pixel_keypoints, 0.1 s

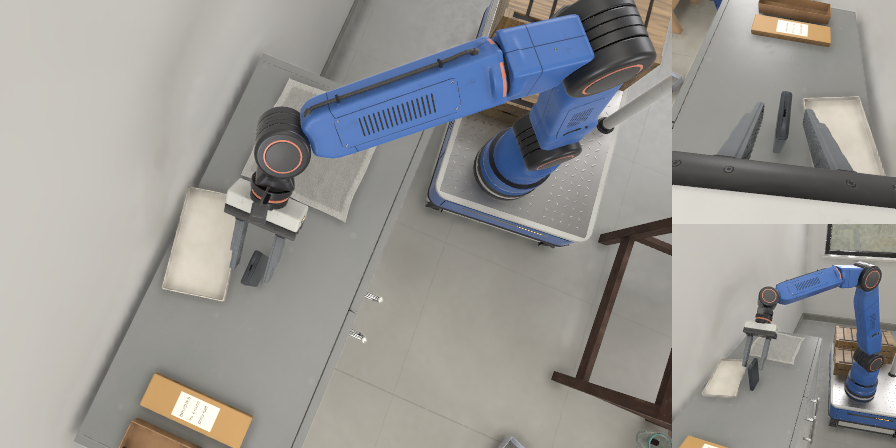R -157 82 872, -28 76 59, -92 -38 6, 56. Camera 980, 1 -16 -99

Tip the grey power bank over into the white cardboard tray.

R427490501424569501407558499
